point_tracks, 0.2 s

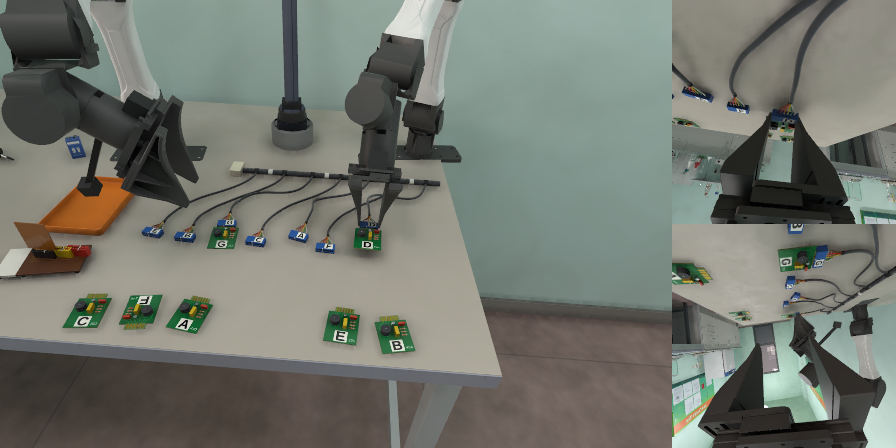R -219 -52 585, 80 43 42, -8 -61 79, 62. L 58 -6 694, -10 99 10, 99 11 -5, 31. Camera 463, 4 -78 -63
0: (98.6, 145.6, 0.535)
1: (178.3, 203.8, 0.553)
2: (190.5, 173.2, 0.617)
10: (376.1, 149.4, 0.682)
11: (383.3, 221.0, 0.693)
12: (353.7, 217.9, 0.695)

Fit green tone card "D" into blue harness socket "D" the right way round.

0: (98.6, 145.6, 0.535)
1: (178.3, 203.9, 0.553)
2: (190.5, 173.2, 0.617)
10: (374.5, 156.5, 0.687)
11: (379.8, 227.0, 0.699)
12: (356.2, 224.9, 0.700)
